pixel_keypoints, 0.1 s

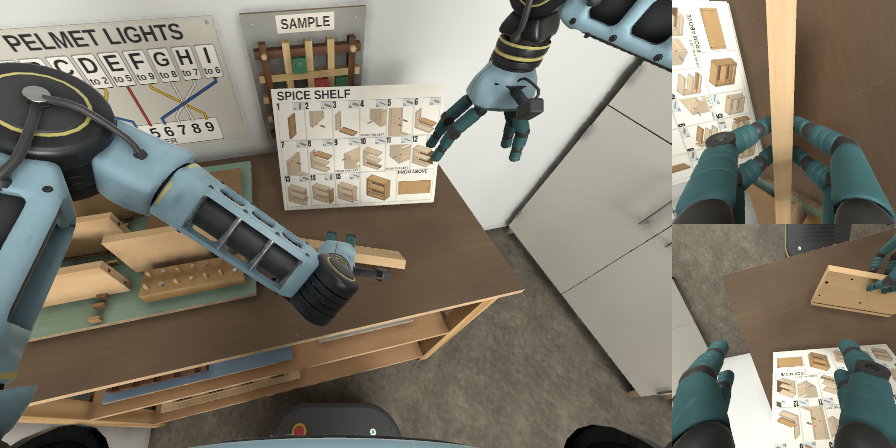R 235 -131 465, 0 62 79, -100 0 0, 112, tips 19 -66 131, 19 66 131, -19 66 131, -19 -66 131. L 9 63 559, 10 -8 99, -13 99 9, 10, tips 19 12 130, 19 -14 130, -19 -14 130, -19 13 130. Base. Head 0 52. Camera 573, 0 -61 -79

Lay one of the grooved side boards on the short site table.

R670275500 L497571515503554511504541512t500469481i500546455m500546457r500456461 B500500500
